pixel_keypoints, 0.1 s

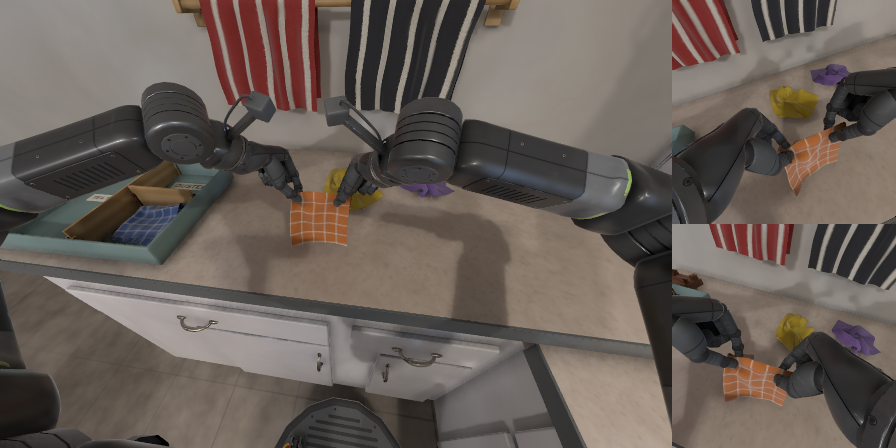R 7 -51 447, -47 59 66, 14 -68 72, 0, tips 16 40 124, 16 56 125, 6 45 62, -11 43 56, -22 42 51. L -79 -59 455, 43 70 57, -15 68 -72, 0, tips 16 -39 124, 16 -55 125, 7 -45 62, -11 -43 56, -22 -42 51. Base. Head 8 42. Camera 430, -1 -72 -70

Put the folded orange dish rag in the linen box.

R536388496501465497502456497t500509497i501492497m500500500r500500500l500500500 L423375497458460497461451497t500492497i501508497m500500500r500500500l500500500 B486527500
